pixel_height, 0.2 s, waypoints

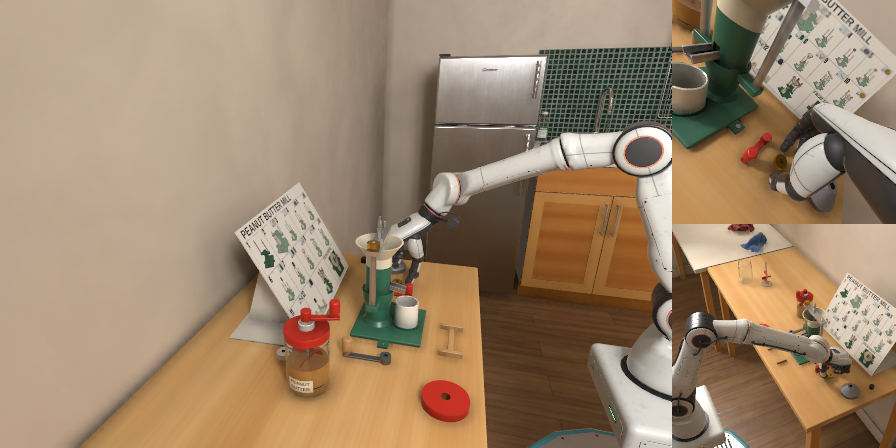R 166 547 1045, -1 100 0, -100 -1 3, 25, tips 21 34 177, 22 98 178, 8 62 105, -14 57 94, -30 56 84. Base. Camera 568, 0 34 94, 100 1 0

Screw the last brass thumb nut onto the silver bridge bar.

R396278022500500500499t500501500i500500500m500500500r500500500l500500500 B500500500
